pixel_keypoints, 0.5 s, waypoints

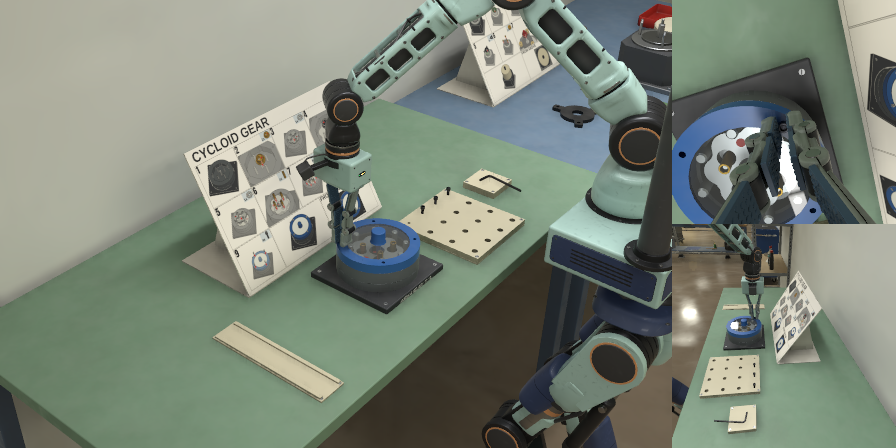R 11 19 1762, 0 84 55, -75 -36 56, 9. Base. Camera 1064, 0 -84 -55

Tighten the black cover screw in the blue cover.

R505434500503517500506509500 B500500500
